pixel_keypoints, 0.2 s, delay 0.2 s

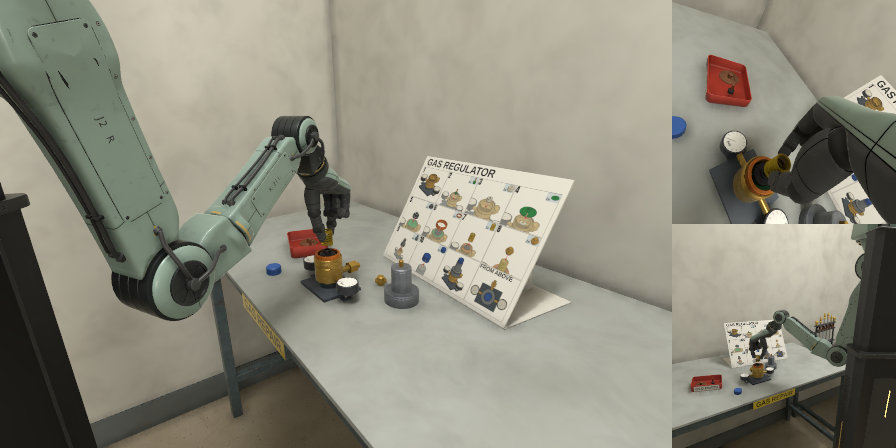R -22 16 898, 6 95 31, 46 -30 83, 11, tips 20 35 148, 21 76 150, 9 54 75, -14 51 67. Base. Camera 1235, -6 -95 -31

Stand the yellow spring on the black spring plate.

R485438501487516506491512495t501509498i501491498m500499501r500500500 B500500500
